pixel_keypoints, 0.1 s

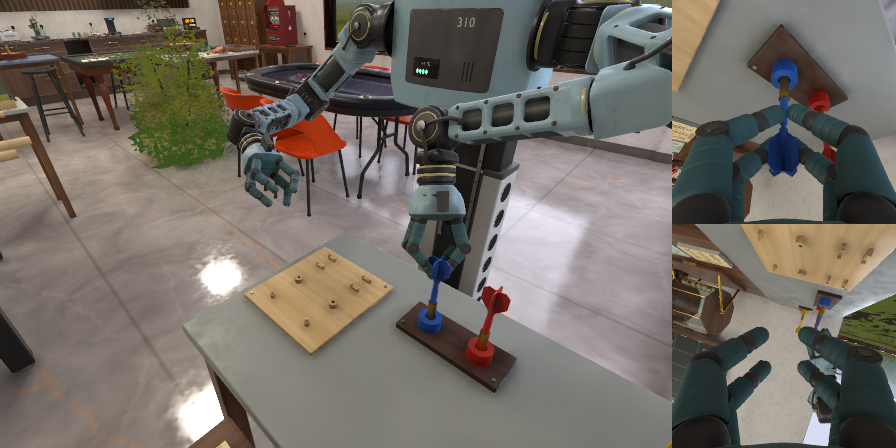R -112 -60 706, 46 73 -50, 78 -6 63, 25, tips 19 -21 131, 19 21 131, -19 21 131, -19 -21 131. L 159 72 568, 0 100 5, 100 0 -2, 0, tips 19 10 128, 19 -6 125, -19 -10 130, -19 9 130. Base. Camera 487, -2 -85 -53

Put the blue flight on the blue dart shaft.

R422398500434454503452454497t500499500i500500500m500500500r500500500 L598454500606566500589566501t500500501i500498501m500507497r500493497 B500500500
